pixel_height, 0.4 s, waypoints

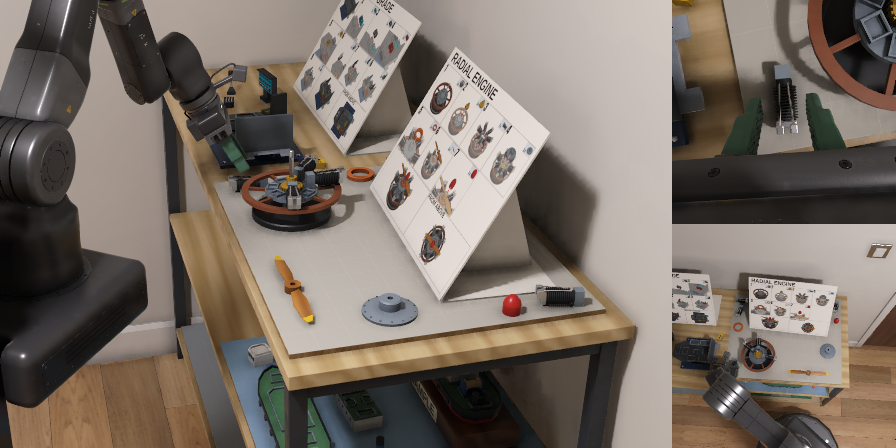R -162 766 1802, 49 87 8, 16 0 -99, 38. Base. Camera 836, 1 44 90, 100 -1 0

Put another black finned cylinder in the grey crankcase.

R248179030500500500500 B500500500
